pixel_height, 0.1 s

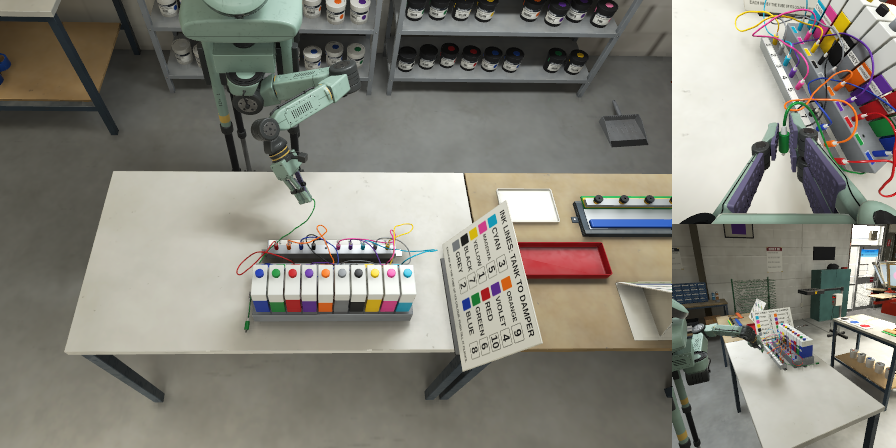R -62 1289 860, 48 74 -47, -39 -30 -87, 12. Base. Camera 1434, 2 86 51, 100 -3 0

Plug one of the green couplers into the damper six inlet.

R314202141486527477488 B500500500
